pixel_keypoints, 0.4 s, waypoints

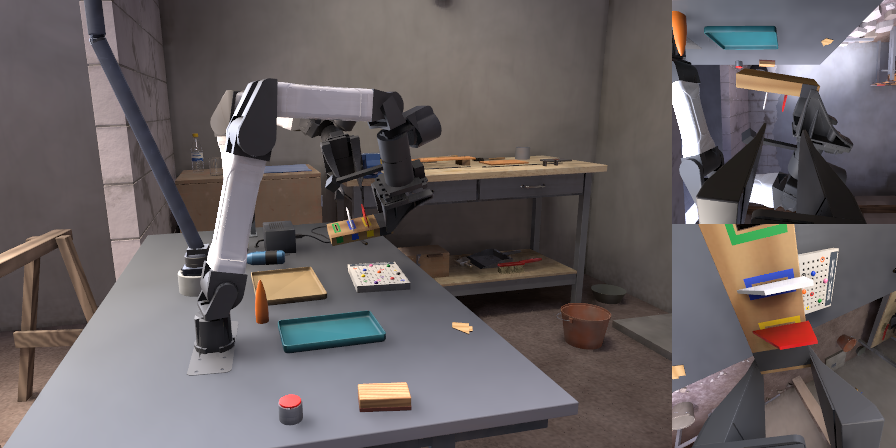R 104 -7 1063, 21 77 60, -21 -56 80, 50. L 35 -79 1149, 20 56 -80, 97 -24 7, 38. Camera 404, -3 -97 -23

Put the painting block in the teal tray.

R530440448544534434536513434 L487403534
